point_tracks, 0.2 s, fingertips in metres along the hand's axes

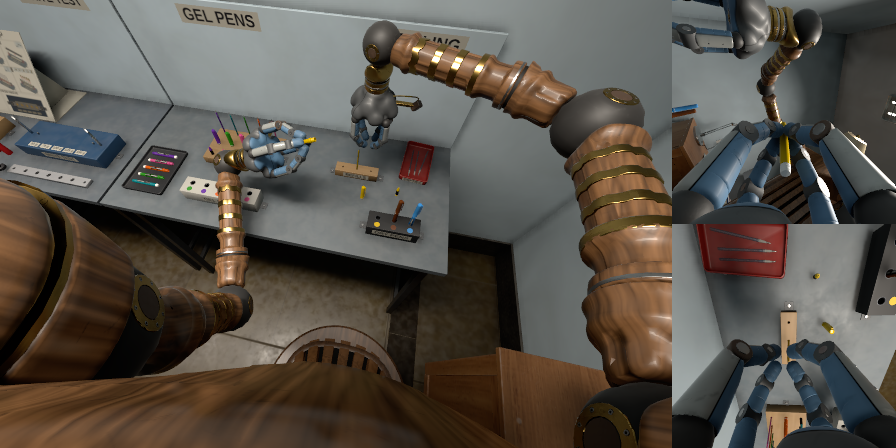R 104 -259 834, 2 45 89, -85 48 -22, 18, tips 0 -19 179, 19 0 179, 0 19 179, -18 0 179. L -85 -196 656, 84 -6 -54, -20 -96 -21, 7, tips 0 13 179, 13 0 179, 0 -14 178, -13 0 179. Camera 771, 0 -48 -88
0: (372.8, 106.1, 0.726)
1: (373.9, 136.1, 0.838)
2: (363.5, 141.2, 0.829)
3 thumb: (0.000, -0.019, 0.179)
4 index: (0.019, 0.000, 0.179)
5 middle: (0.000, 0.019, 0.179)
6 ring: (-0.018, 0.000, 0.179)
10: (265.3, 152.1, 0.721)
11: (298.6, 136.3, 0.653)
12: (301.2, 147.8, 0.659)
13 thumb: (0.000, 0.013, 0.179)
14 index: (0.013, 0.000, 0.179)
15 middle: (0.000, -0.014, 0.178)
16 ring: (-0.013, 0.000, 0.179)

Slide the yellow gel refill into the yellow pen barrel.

0: (363.2, 105.7, 0.731)
1: (364.8, 136.8, 0.841)
2: (354.4, 141.7, 0.831)
4 index: (0.020, 0.000, 0.179)
5 middle: (0.000, 0.020, 0.179)
6 ring: (-0.019, 0.000, 0.179)
10: (265.0, 152.0, 0.721)
11: (298.7, 137.8, 0.654)
12: (300.6, 146.2, 0.658)
13 thumb: (-0.001, 0.008, 0.176)
14 index: (0.005, 0.000, 0.175)
15 middle: (-0.001, -0.008, 0.175)
16 ring: (-0.003, 0.001, 0.174)
